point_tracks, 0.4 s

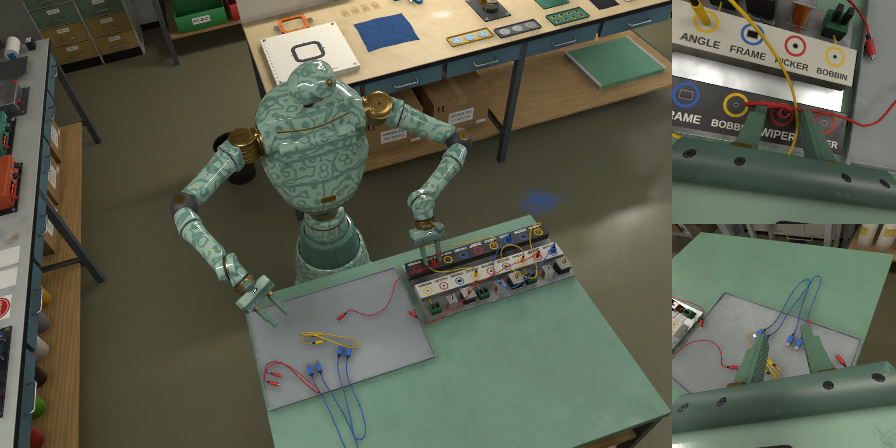R -167 273 1613, 71 70 8, -60 66 -46, 40. L 335 123 1914, 23 93 28, -95 27 -12, 40. Base. Camera 1640, -9 -64 -77
0: (248.7, 287.8, 1.603)
1: (284.6, 308.7, 1.627)
2: (271.5, 323.7, 1.600)
10: (425.0, 226.3, 1.880)
11: (423.4, 260.8, 1.910)
12: (439.4, 256.0, 1.917)
base: (0.000, 0.000, 0.000)

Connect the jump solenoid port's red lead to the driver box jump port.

0: (248.7, 288.0, 1.604)
1: (284.6, 308.9, 1.628)
2: (271.4, 323.8, 1.600)
10: (424.4, 222.6, 1.876)
11: (422.8, 257.2, 1.906)
12: (438.9, 252.4, 1.913)
